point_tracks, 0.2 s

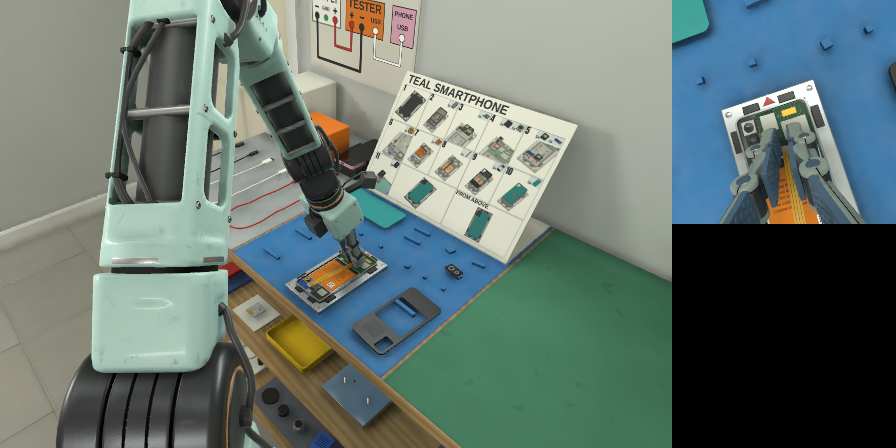R 36 63 932, 29 60 75, 64 46 -62, 9. Base. Camera 647, 0 -80 -60
0: (335.5, 218.1, 0.842)
1: (348.0, 251.1, 0.941)
2: (357.8, 258.5, 0.923)
base: (0.000, 0.000, 0.000)

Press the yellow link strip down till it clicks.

0: (334.5, 216.8, 0.844)
1: (346.7, 249.8, 0.942)
2: (356.0, 256.4, 0.926)
